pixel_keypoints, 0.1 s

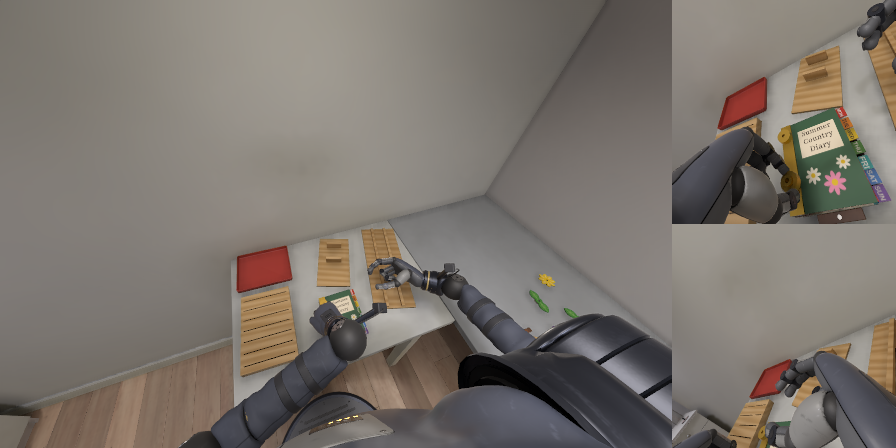R 120 163 677, -93 35 -8, -32 -70 64, 38, tips 15 20 124, 24 73 125, 7 73 125, -10 40 66, -21 39 60. L -5 294 649, 8 69 72, 55 57 -61, 9, tips 16 -31 124, 15 -65 125, 6 -45 63, -10 -43 56, -22 -41 51. Base. Camera 771, 0 -68 -74

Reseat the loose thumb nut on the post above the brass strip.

R567560493536596489526568498t500499500i500499500m500500500r500501499l500500500 L478617508492650501487643493t501489497i502512496m500500500r499500500l500500500 B500500500
